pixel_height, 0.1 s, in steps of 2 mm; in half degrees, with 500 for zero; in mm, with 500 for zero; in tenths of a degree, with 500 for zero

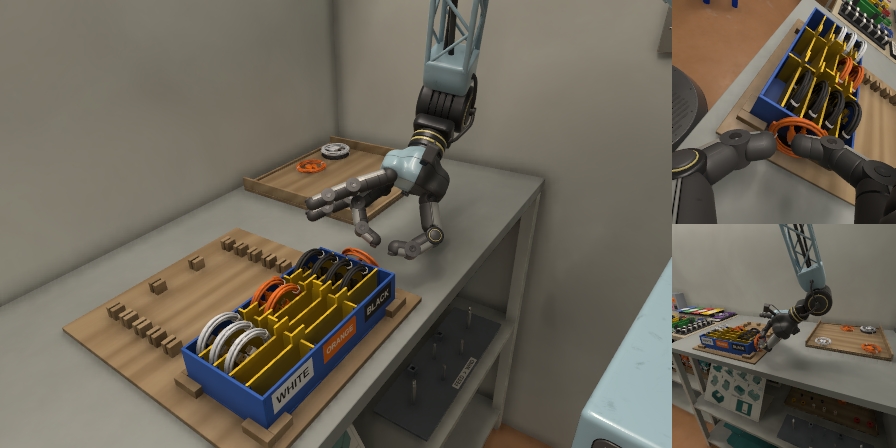R 51 402 635, -45 61 -66, -89 -37 26, 13, tips 0 -19 158, 30 125 157, 0 17 160, -30 125 157. Base. Camera 1339, -3 49 87, 100 5 0

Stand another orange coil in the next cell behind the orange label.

R377243473514485502500t500499500i500500500m500500500r500500500 B500500500
